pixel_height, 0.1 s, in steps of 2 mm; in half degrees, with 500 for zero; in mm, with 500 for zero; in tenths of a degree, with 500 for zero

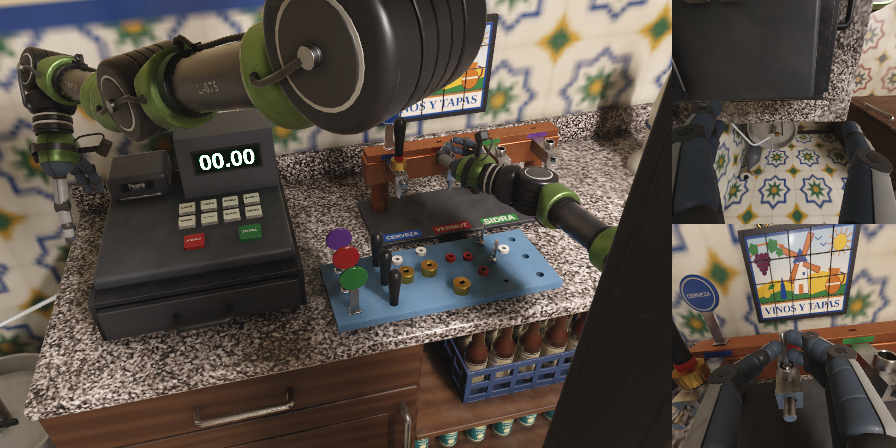R 232 579 1035, -21 7 98, 98 2 20, 3, tips 0 -10 145, 12 10 147, -12 10 146. L -478 537 785, 0 100 0, 9 0 -100, 126, tips 0 75 145, 12 -74 147, -12 -74 147. Base. Camera 1687, -2 60 80, 100 4 0

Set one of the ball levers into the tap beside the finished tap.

R452146554500500500500t500498500i500501500m500501500 L081207575 B500500500
